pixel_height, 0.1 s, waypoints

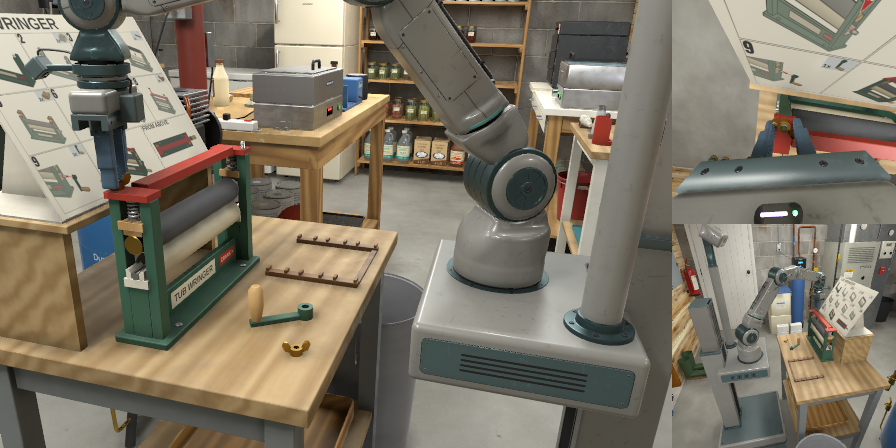R -301 205 749, 0 100 0, 2 0 100, 26. Base. Camera 461, 1 34 94, 100 -2 0

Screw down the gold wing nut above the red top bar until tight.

R114175256500531500499 B500500500
